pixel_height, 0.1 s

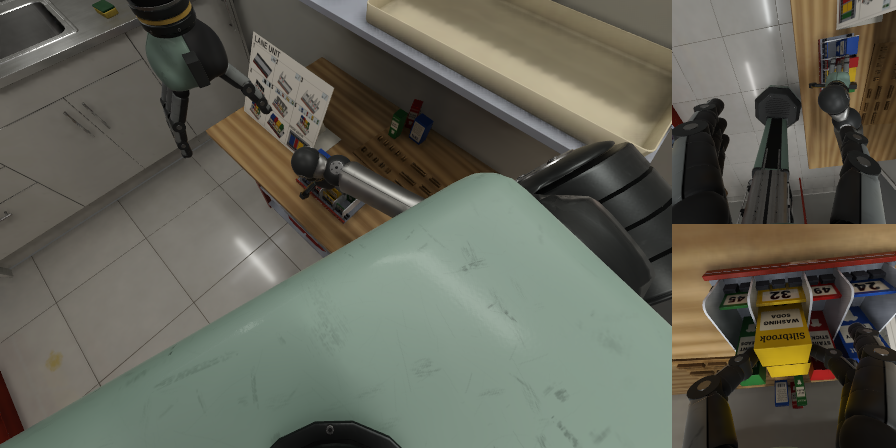R 0 706 463, 30 89 34, -71 -3 71, 56, tips 0 -38 145, 23 78 145, 0 36 146, -23 79 145. L -189 316 327, 0 100 0, 86 0 52, 126, tips 0 76 145, 23 -74 147, 0 -74 147, -23 -74 147. Base. Head -31 66. Camera 819, 0 91 40, 100 0 0

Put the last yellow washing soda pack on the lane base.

R335181114500500500503t500497500i500500500m500502500r500500500 L222121503 B500500500
